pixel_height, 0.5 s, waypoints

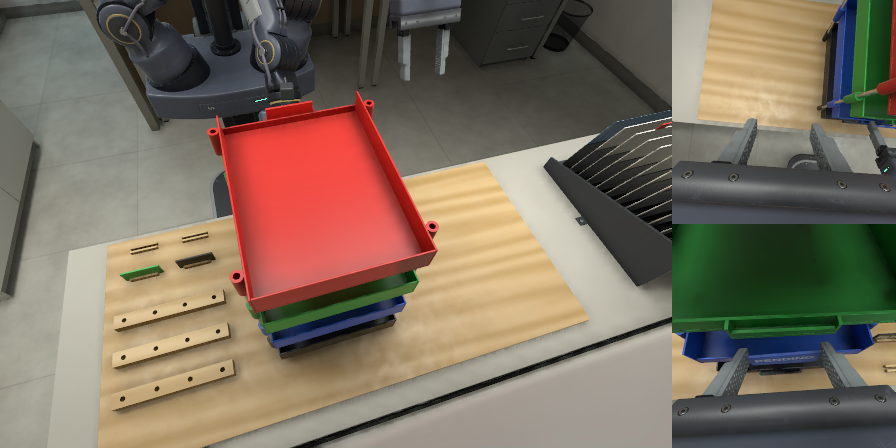R -73 573 491, 14 71 -70, -96 -9 -28, 79. L 171 397 583, 13 91 -40, -95 0 -30, 60. Base. Camera 749, 2 85 52, 100 -3 0

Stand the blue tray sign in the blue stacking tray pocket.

R295171173500500500496 L422069352500500500500 B500500500
